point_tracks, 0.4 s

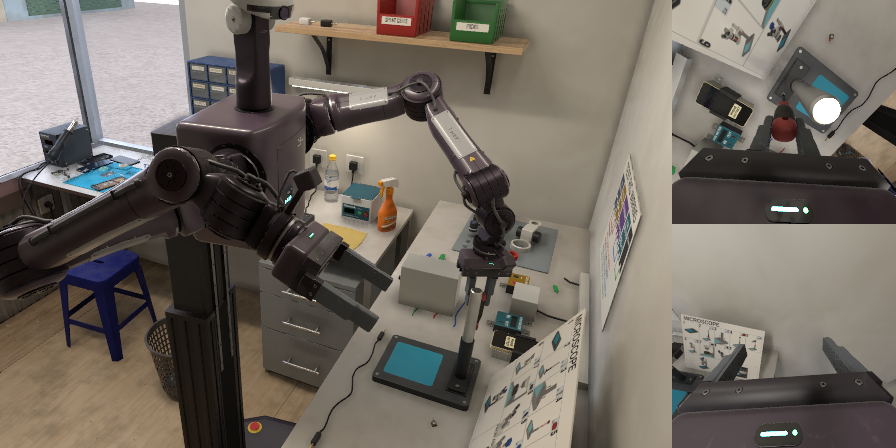R 47 91 645, 84 54 -6, -24 26 -94, 110. L 323 172 1200, -6 91 42, -99 -2 -11, 31. Base. Camera 904, 3 -89 -46
0: (292.1, 244.2, 0.653)
1: (381.6, 278.2, 0.706)
2: (363.8, 320.0, 0.585)
10: (486.2, 252.2, 1.149)
11: (465.6, 298.4, 1.197)
12: (487.2, 298.5, 1.203)
base: (0.000, 0.000, 0.000)

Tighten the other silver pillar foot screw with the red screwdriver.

0: (292.3, 244.4, 0.653)
1: (381.8, 278.4, 0.706)
2: (364.0, 320.0, 0.585)
10: (485.6, 253.2, 1.151)
11: (468.2, 295.7, 1.214)
12: (484.3, 303.4, 1.188)
